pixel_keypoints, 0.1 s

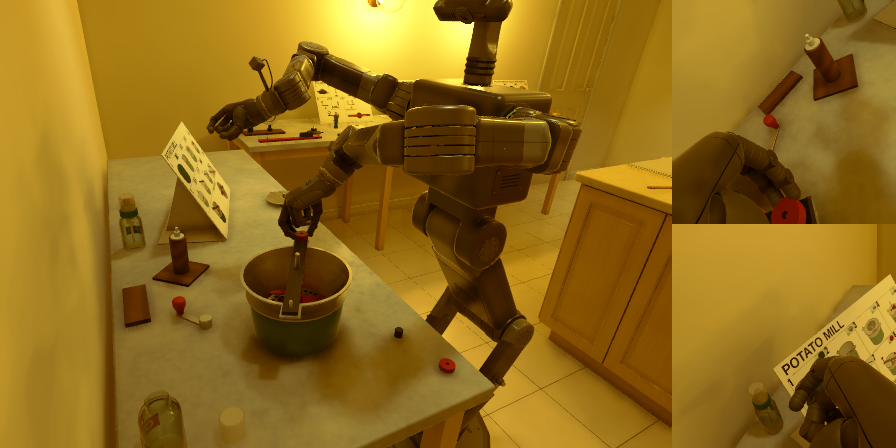R -298 -213 1001, -60 77 -20, -66 -35 66, 27, tips 16 17 106, 16 76 107, 6 44 74, -10 40 66, -22 39 60. L -77 17 924, -4 91 42, 97 -5 22, 21, tips 15 -29 124, 24 -63 125, 6 -67 125, -10 -43 55, -22 -42 51. Base. Camera 584, 5 -90 -43

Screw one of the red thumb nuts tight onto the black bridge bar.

R410317500384373497373366502t500500500i501501500m500500500l500500500 L466435498470512491459508507t500478492i498508497m499510496r500501500l500500500 B500500500
